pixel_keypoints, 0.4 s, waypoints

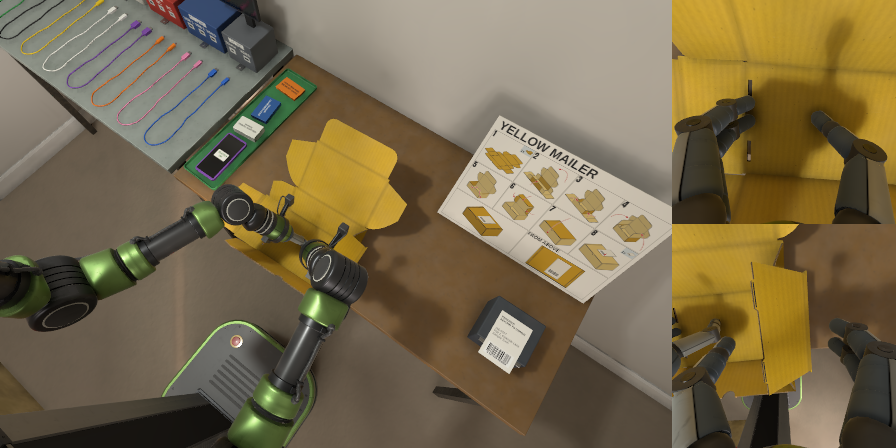R -2 86 869, 23 14 96, 83 49 -27, 104, tips 0 -65 145, 12 57 147, -12 57 146. L -126 18 1004, 16 10 98, 82 54 -18, 62, tips 0 39 146, 12 -39 147, -12 -40 147. Base. Camera 1757, -2 -38 -93

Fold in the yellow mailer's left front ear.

R496550425488533435533576435t500506500i500501500m500501500 L438506512465524511439497511t500509500i500500500m500501500 B500500500
